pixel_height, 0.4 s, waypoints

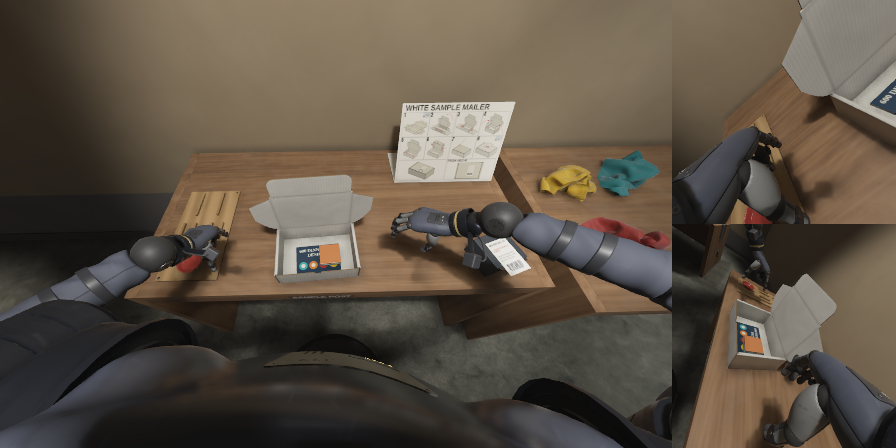R 203 548 296, -12 99 6, -86 -14 49, 72, tips 15 3 124, 21 90 126, 4 90 126, -12 92 121, -27 93 108. L -348 610 297, 0 100 0, -5 0 -100, 68, tips 15 10 123, 15 -103 125, 6 -44 74, -10 -41 66, -21 -39 60. Base. Head 8 57. Camera 720, 0 84 54, 100 0 0

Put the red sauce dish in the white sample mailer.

R408240172500500500499t500500500i500500500m500499500r500500500l500499500 L178252091500533499499t500500500i500500500m500500500r500500500l500500500 B500500500
